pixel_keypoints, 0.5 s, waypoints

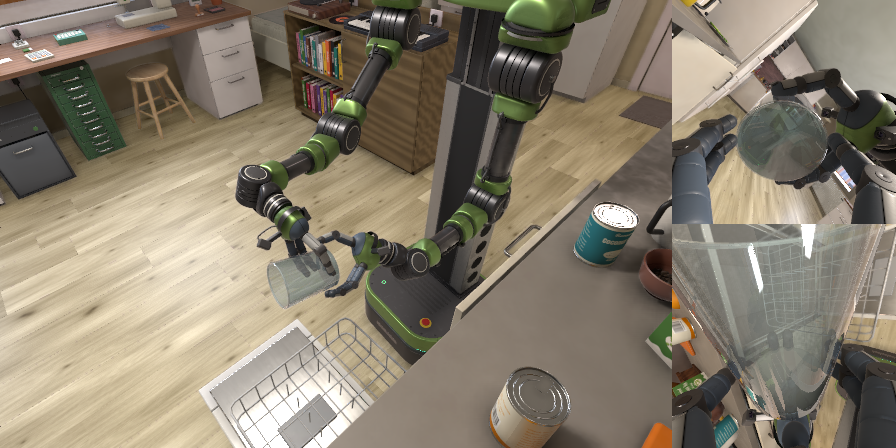R -37 98 870, 51 84 21, -48 8 87, 83, tips 0 -49 145, 12 51 147, -12 50 146. L -24 95 878, -83 27 -49, -32 -95 1, 100, tips 0 58 147, 12 -59 148, -12 -59 148. Camera 1687, -5 -74 -68

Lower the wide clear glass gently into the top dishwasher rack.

R453496500491565507473563492t500523498i500481499m500477499 L529539496478529496494601496t500497499i500505499m500505499
